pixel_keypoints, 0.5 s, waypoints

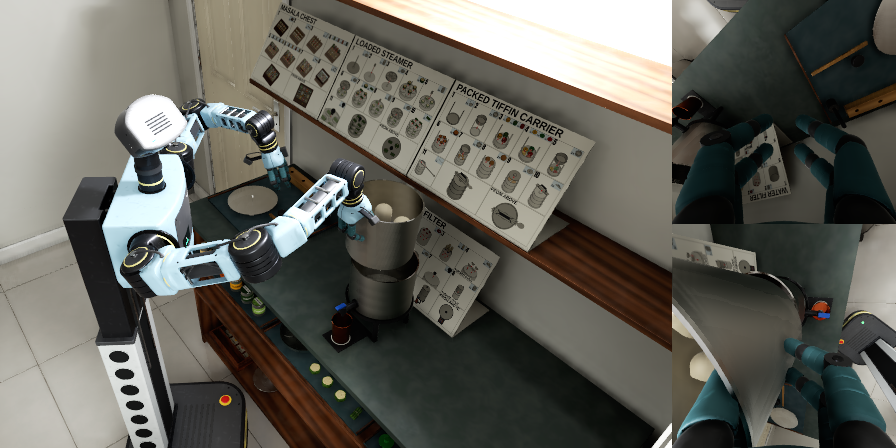R 62 22 1434, 16 63 76, -75 58 -32, 0, tips 18 -7 129, 19 7 131, -19 8 131, -19 -5 130. L -174 -137 1744, 25 74 62, -9 -62 78, 23, tips 18 20 131, 19 -19 131, -19 -20 131, -19 20 131. Base. Camera 1317, 5 -78 -62

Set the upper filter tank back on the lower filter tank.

R517471501528509501522516502t499525482i501459465m500459466r500538467 L433391500445430502445443497t500500500i500500500m500499500r500500500 B500500500
